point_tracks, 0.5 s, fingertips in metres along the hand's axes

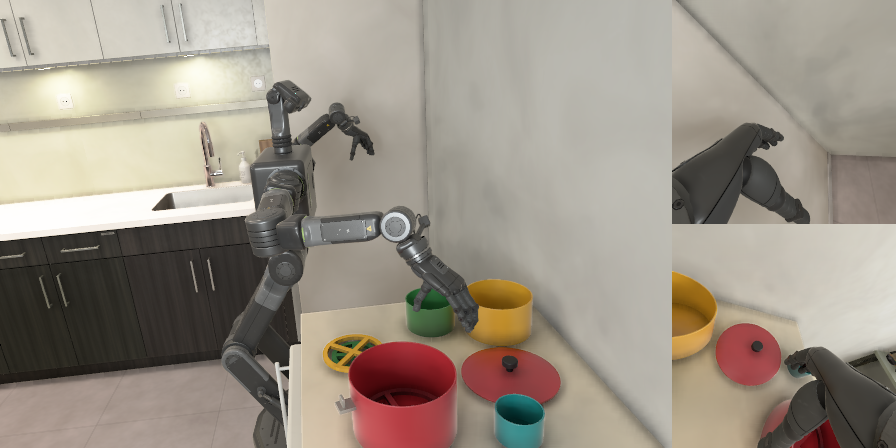R 232 194 1073, 3 93 35, 86 16 -49, 96, tips 15 -16 121, 21 106 124, 4 106 125, -12 107 121, -28 104 102. L 114 -300 2197, 9 94 33, -79 27 -56, 96, tips 15 12 123, 21 -106 124, 4 -106 125, -13 -107 122, -28 -104 102. Base. Camera 721, -9 -94 -33
0: (446.5, 262.8, 1.031)
1: (418.2, 307.2, 1.102)
2: (470.6, 320.6, 1.045)
3 thumb: (0.015, -0.016, 0.121)
4 index: (0.021, 0.106, 0.124)
5 middle: (0.004, 0.106, 0.125)
6 ring: (-0.012, 0.107, 0.121)
7 little: (-0.028, 0.104, 0.102)
10: (358.9, 126.6, 2.157)
11: (350.8, 156.8, 2.164)
12: (370.9, 151.7, 2.229)
13 thumb: (0.015, 0.012, 0.123)
14 index: (0.021, -0.106, 0.124)
15 middle: (0.004, -0.106, 0.125)
16 ring: (-0.013, -0.107, 0.122)
17 little: (-0.028, -0.104, 0.102)
base: (0.000, 0.000, 0.000)

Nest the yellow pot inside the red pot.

0: (477.9, 248.5, 1.125)
1: (448.2, 288.1, 1.200)
2: (496.8, 302.4, 1.142)
3 thumb: (0.016, -0.014, 0.123)
4 index: (0.021, 0.105, 0.125)
6 ring: (-0.012, 0.106, 0.121)
7 little: (-0.028, 0.105, 0.102)
10: (358.9, 126.6, 2.158)
11: (350.8, 156.8, 2.165)
12: (370.9, 151.7, 2.229)
